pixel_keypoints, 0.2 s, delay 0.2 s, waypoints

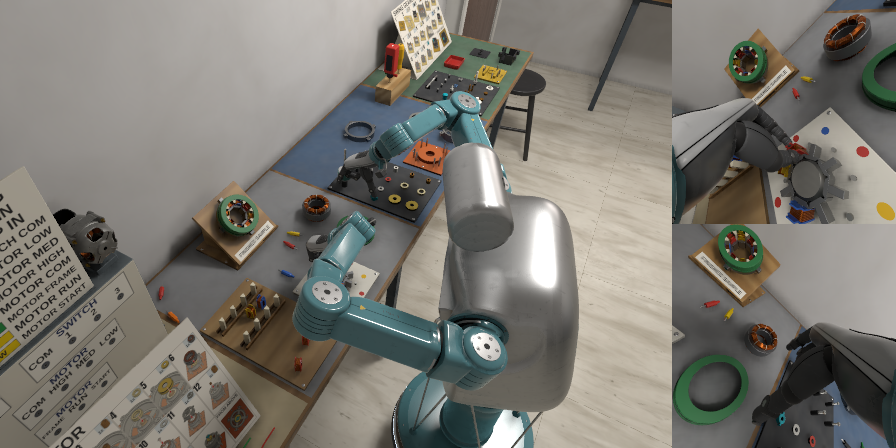R 59 -108 1420, 0 70 71, -87 -36 35, 72, tips 16 -12 123, 15 106 124, 6 43 74. L -35 111 1309, 2 71 70, 90 30 -33, 3, tips 16 -34 124, 16 -58 126, 7 -45 63. Base. Camera 1062, 0 -70 -71

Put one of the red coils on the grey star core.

R520395500534452499504435501t500501500i500501500m500500500 L485515499493564498482558500t500502500i500498500m500501501 B500499500
